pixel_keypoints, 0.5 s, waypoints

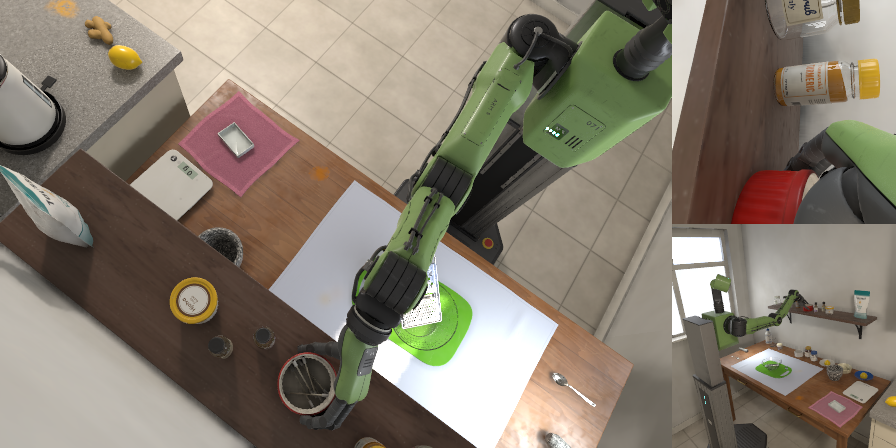R -37 244 719, -76 34 55, 21 93 -29, 84, tips 15 -4 125, 21 94 126, 4 96 126, -13 94 121. Camera 1274, 11 -31 -94

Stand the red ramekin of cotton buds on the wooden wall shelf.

R538715500468678502483793498t500480492i500519493m500517496r500519496
